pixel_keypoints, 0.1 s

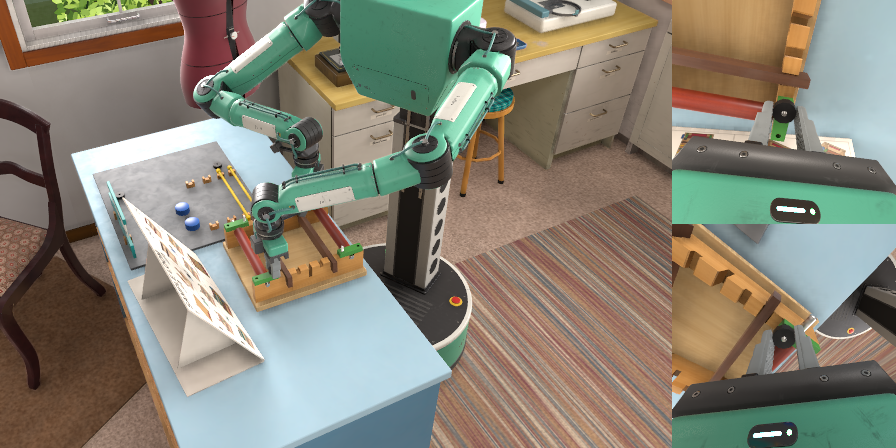R -79 -72 1866, 0 76 65, 28 -62 73, 26. L -155 110 1654, 0 76 65, 44 59 -68, 27. Base. Camera 1267, 0 -76 -65

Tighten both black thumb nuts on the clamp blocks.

R469407500468466503473454499 L434510500439573501435557499
